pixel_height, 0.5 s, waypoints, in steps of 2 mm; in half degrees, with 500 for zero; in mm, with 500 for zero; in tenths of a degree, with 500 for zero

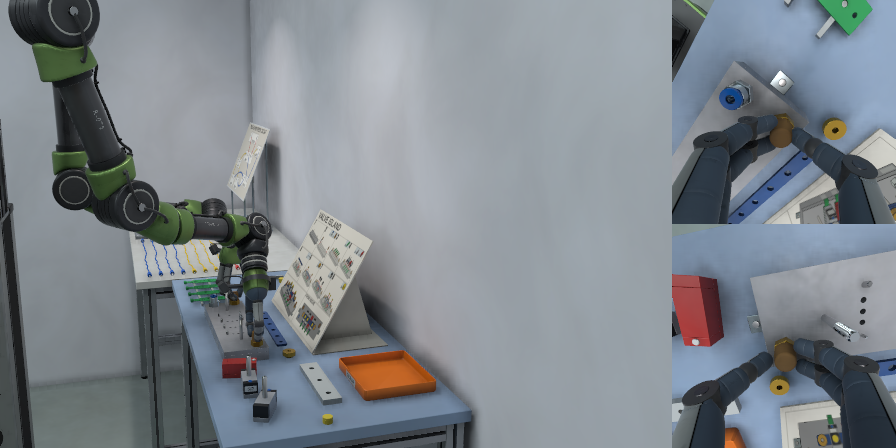R -185 592 1585, 0 100 0, -22 0 97, 21, tips 0 -20 144, 12 18 146, -12 19 146. L -276 593 1890, -1 100 -1, 62 1 79, 11, tips 0 14 144, 12 -15 146, -12 -14 145. Base. Camera 1453, 0 21 98, 100 0 0

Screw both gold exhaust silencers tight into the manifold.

R256332431499446500507t500497502i500503500m500503500 L234292430500500500489t500484493i500515494m500514494 B500500500
